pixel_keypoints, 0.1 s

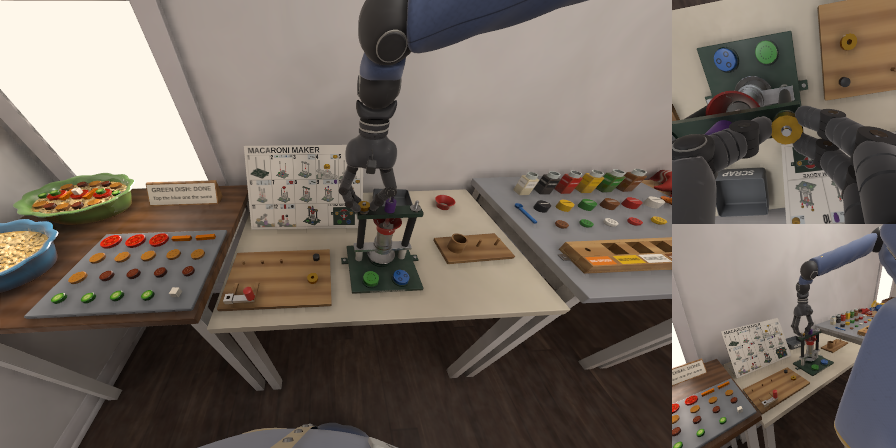R 76 -54 581, 0 74 67, -98 -12 13, 20, tips 0 -22 176, 15 20 177, -15 20 177. Head 8 42. Camera 586, 0 -74 -67

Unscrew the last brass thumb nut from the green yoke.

R533402500533465509524468492t500509497i500494498m500493498
